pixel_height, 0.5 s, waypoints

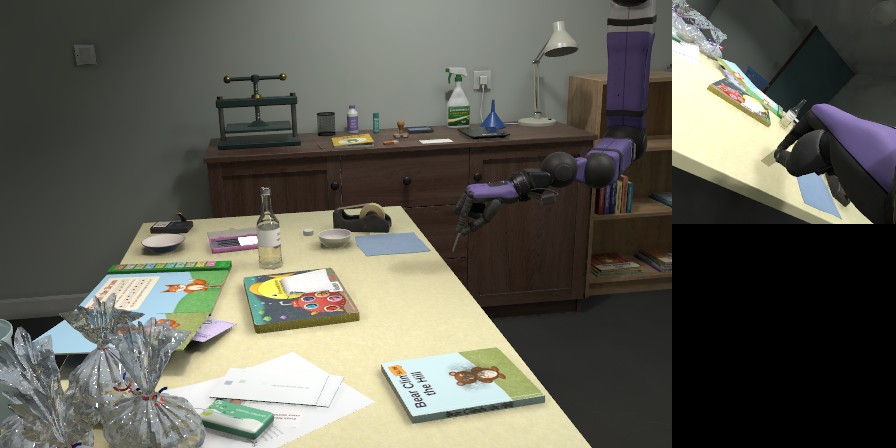R 258 442 1421, -50 87 1, -87 -50 2, 0, tips 17 47 121, 16 58 121, 6 37 79, -8 29 64, -17 31 57. Base. Camera 541, -1 28 96, 100 4 0

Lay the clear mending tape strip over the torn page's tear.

R463229099500500500501t500513494i502487496m500498498r499500499l501500501 B582500500
